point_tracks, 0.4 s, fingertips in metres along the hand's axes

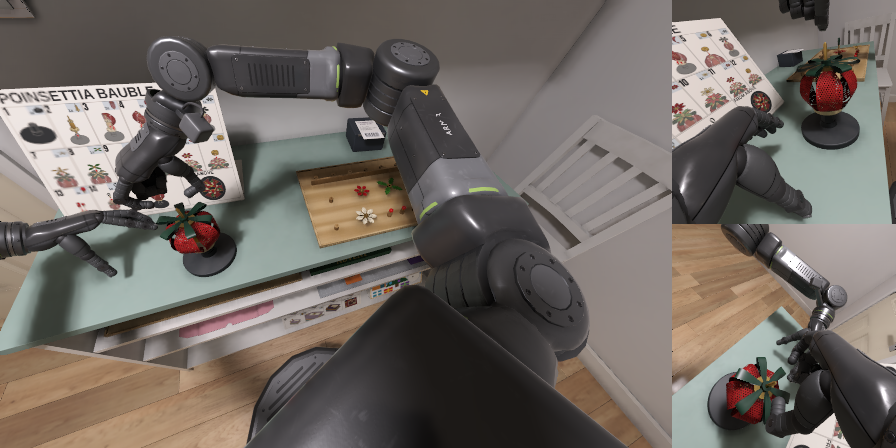R -296 -38 406, -9 61 79, -85 37 -38, 29, tips 16 16 107, 16 78 107, 6 43 74, -10 40 66, -21 39 59. L -444 51 485, 48 53 70, -48 82 -30, 96, tips 15 12 123, 21 -106 124, 4 -106 125, -13 -107 122, -28 -104 102. Base. Head -43 49. Camera 1310, 7 -60 -80
0: (129.5, 142.9, 0.311)
1: (186.8, 197.3, 0.415)
2: (156.2, 206.5, 0.397)
3 thumb: (0.016, 0.016, 0.107)
4 index: (0.016, 0.078, 0.107)
5 middle: (0.006, 0.043, 0.074)
6 ring: (-0.010, 0.040, 0.066)
7 little: (-0.021, 0.039, 0.059)
10: (55.5, 216.0, 0.401)
11: (109.4, 270.4, 0.468)
12: (149.8, 224.6, 0.503)
13 thumb: (0.015, 0.012, 0.123)
14 index: (0.021, -0.106, 0.124)
15 middle: (0.004, -0.106, 0.125)
16 ring: (-0.013, -0.107, 0.122)
17 little: (-0.028, -0.104, 0.102)
base: (0.000, 0.000, 0.000)
head: (-0.742, 0.855)

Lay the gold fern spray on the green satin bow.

0: (129.2, 141.7, 0.311)
1: (186.7, 196.4, 0.415)
2: (156.0, 205.7, 0.396)
3 thumb: (0.016, 0.015, 0.106)
5 middle: (0.006, 0.044, 0.074)
7 little: (-0.022, 0.039, 0.059)
10: (55.4, 215.9, 0.401)
11: (109.2, 270.3, 0.468)
12: (149.7, 224.5, 0.502)
